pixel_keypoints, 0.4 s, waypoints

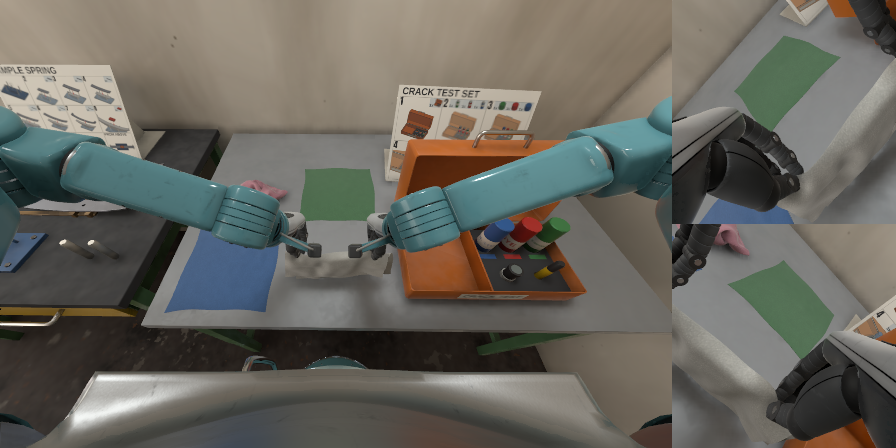R 85 65 492, -1 72 69, -9 -69 72, 0, tips 15 43 122, 17 57 125, 5 56 125. L -87 63 494, -1 72 69, -12 69 -72, 0, tips 15 -47 122, 25 -54 125, 3 -54 124. Base. Head 0 54. Camera 1397, 0 -58 -81

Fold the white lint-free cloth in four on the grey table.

R541479587536545563534535562t504525488i502481492m500491496 L456477587462543563463534562t504476487i495518492m501507497 B500500500
